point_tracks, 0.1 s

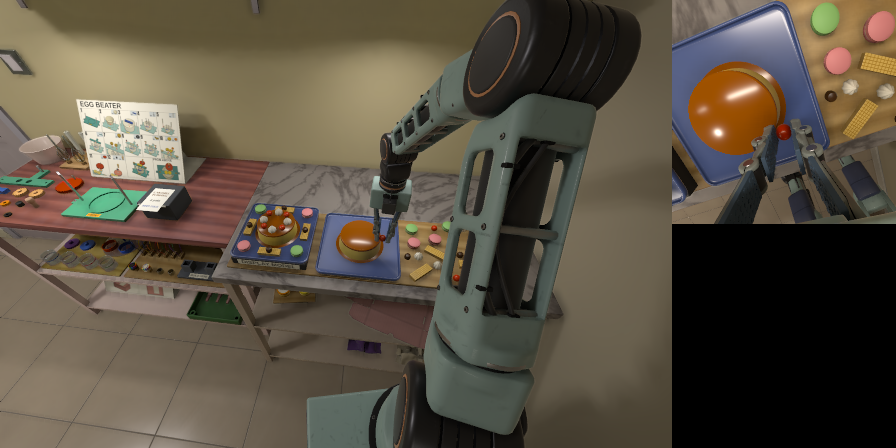R 137 31 779, 1 70 72, 98 14 -15, 20. Base. Camera 694, 0 -69 -72
0: (387.8, 202.6, 0.693)
1: (375.4, 232.7, 0.782)
2: (389.1, 234.8, 0.776)
base: (0.000, 0.000, 0.000)

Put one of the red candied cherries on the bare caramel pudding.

0: (377.6, 202.6, 0.702)
1: (366.4, 231.7, 0.793)
2: (379.6, 234.7, 0.784)
